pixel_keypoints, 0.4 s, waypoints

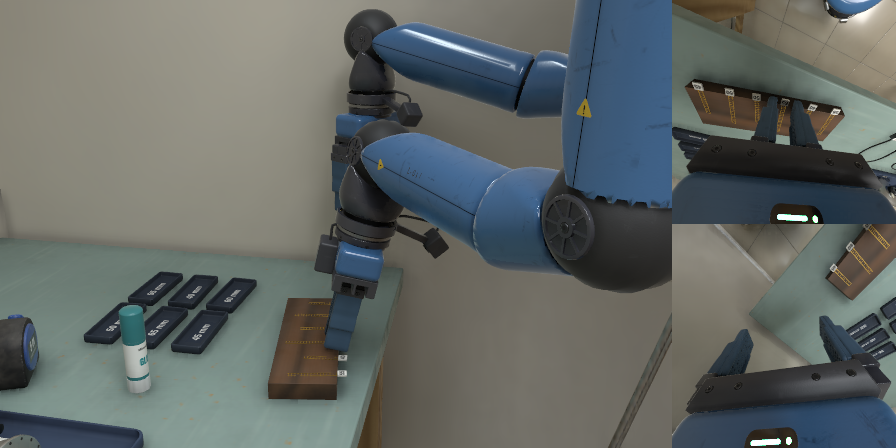R 49 -40 944, 0 95 32, -73 22 -65, 94. L 2 131 772, -22 92 31, -1 32 -95, 21. Camera 401, 0 -95 -32

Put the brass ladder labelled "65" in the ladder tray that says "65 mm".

L524524500501671503501650497
